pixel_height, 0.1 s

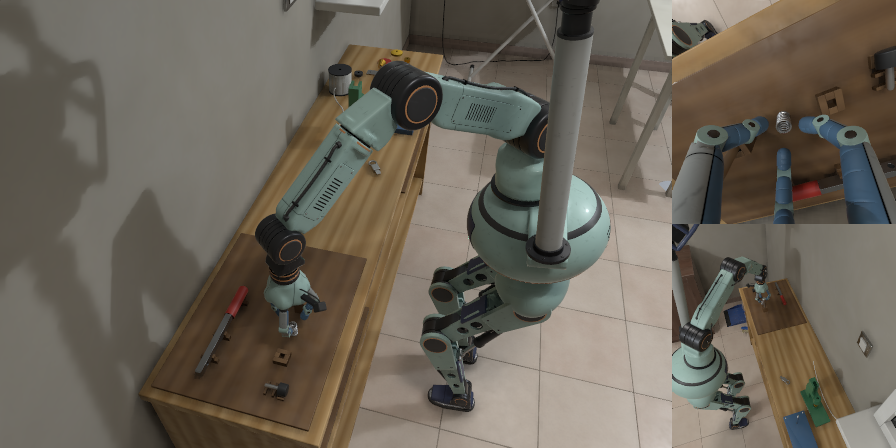R -118 957 685, 0 100 0, -93 0 -36, 41, tips 0 -29 146, 24 14 146, -24 14 146. Base. Camera 1018, -1 70 72, 100 2 0

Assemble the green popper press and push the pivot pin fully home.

R291322045500500500491t500505500i496498500m503498500 B500500500
